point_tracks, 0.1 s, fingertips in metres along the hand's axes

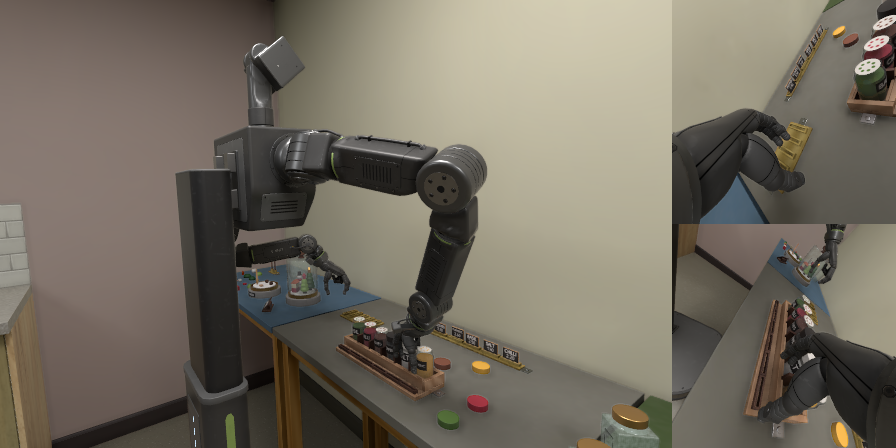R 169 330 886, 4 99 13, -26 -12 96, 69, tips 13 -2 105, 20 79 106, 5 80 105, -8 34 55, -18 33 50. L 1 241 1311, 4 99 11, -100 4 -6, 45, tips 13 -10 105, 20 -68 105, 6 -68 106, -9 -34 55, -18 -33 50. Base. Camera 1341, -3 -99 -11
0: (404.1, 311.8, 0.871)
1: (413.4, 368.4, 0.844)
2: (397.1, 351.1, 0.929)
3 thumb: (0.013, -0.002, 0.105)
4 index: (0.020, 0.079, 0.106)
5 middle: (0.005, 0.080, 0.105)
6 ring: (-0.008, 0.034, 0.055)
7 little: (-0.018, 0.033, 0.050)
10: (334.2, 257.5, 1.297)
11: (326.3, 290.9, 1.308)
12: (344.4, 289.9, 1.313)
13 thumb: (0.013, -0.010, 0.105)
14 index: (0.020, -0.068, 0.105)
15 middle: (0.006, -0.068, 0.106)
16 ring: (-0.009, -0.034, 0.055)
17 little: (-0.018, -0.033, 0.050)
base: (0.000, 0.000, 0.000)

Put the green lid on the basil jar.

0: (428.4, 328.2, 0.810)
1: (442.4, 389.0, 0.785)
2: (416.1, 370.5, 0.864)
3 thumb: (0.013, -0.001, 0.105)
4 index: (0.020, 0.080, 0.106)
5 middle: (0.005, 0.080, 0.106)
7 little: (-0.017, 0.033, 0.049)
10: (334.1, 257.5, 1.297)
11: (326.3, 290.9, 1.308)
12: (344.4, 289.9, 1.312)
14 index: (0.020, -0.067, 0.105)
16 ring: (-0.009, -0.034, 0.056)
17 little: (-0.018, -0.032, 0.050)
